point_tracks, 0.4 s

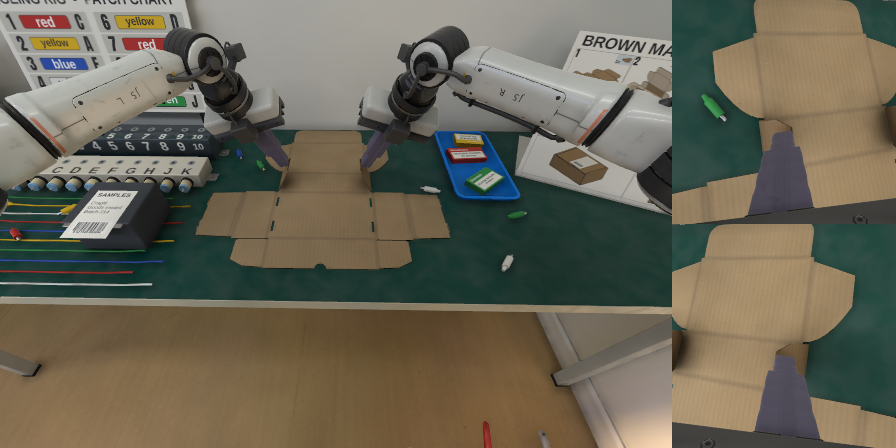R 68 -139 621, -27 33 90, 96 20 21, 0. L -117 -141 623, 28 33 90, 96 -18 -23, 0. Base. Head -3 49. Camera 1243, 0 -66 -75
0: (391.5, 123.0, 0.512)
1: (362.1, 157.6, 0.618)
2: (370.8, 159.9, 0.623)
10: (250.5, 122.1, 0.515)
11: (285.1, 157.0, 0.620)
12: (276.7, 159.1, 0.625)
base: (0.000, 0.000, 0.000)
head: (-0.050, 0.849)

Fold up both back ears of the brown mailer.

0: (380.6, 140.9, 0.540)
1: (352.0, 170.5, 0.645)
2: (360.2, 173.0, 0.650)
10: (262.5, 140.0, 0.543)
11: (295.7, 170.0, 0.646)
12: (287.6, 172.4, 0.652)
